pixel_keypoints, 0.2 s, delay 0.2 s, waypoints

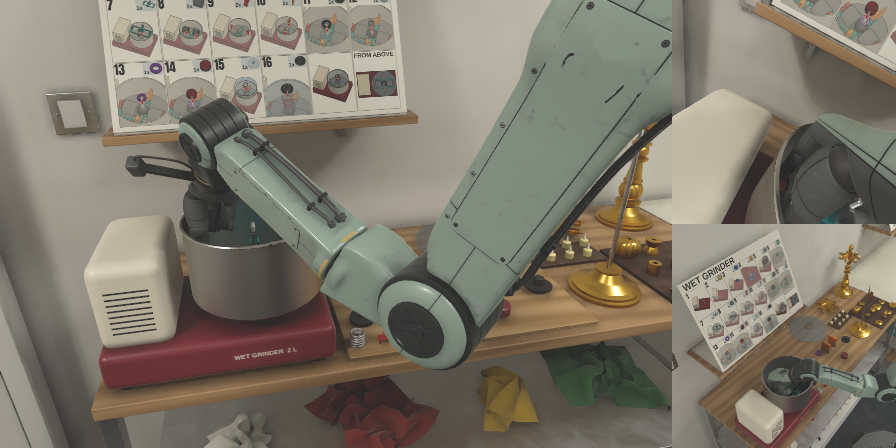R -220 42 816, -15 90 40, -13 -42 90, 7, tips 20 37 148, 21 72 150, 8 54 76, -14 51 67. Base. Camera 562, -3 -90 -43

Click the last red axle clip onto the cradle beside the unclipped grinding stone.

R369421493363532489366518495t500501499i499503499m500499501r500499501 B500500500
